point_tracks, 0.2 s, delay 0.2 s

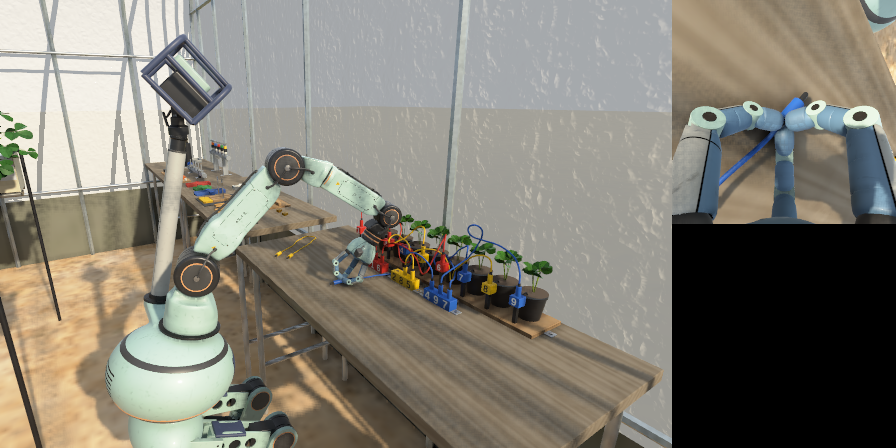R 17 177 1264, -55 83 11, -61 -49 62, 5, tips 0 -10 133, 9 5 132, -10 6 133. Base. Camera 561, -1 -95 -30
0: (362.0, 248.1, 1.252)
1: (343.0, 281.7, 1.257)
2: (338.0, 277.1, 1.272)
3: (0.000, -0.010, 0.133)
4: (0.009, 0.005, 0.132)
5: (-0.010, 0.006, 0.133)
base: (0.000, 0.000, 0.000)

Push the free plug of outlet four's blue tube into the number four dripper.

0: (362.2, 241.5, 1.245)
1: (342.5, 274.9, 1.252)
2: (338.5, 271.2, 1.264)
3: (0.000, -0.005, 0.130)
4: (0.004, 0.002, 0.128)
5: (-0.002, 0.001, 0.128)
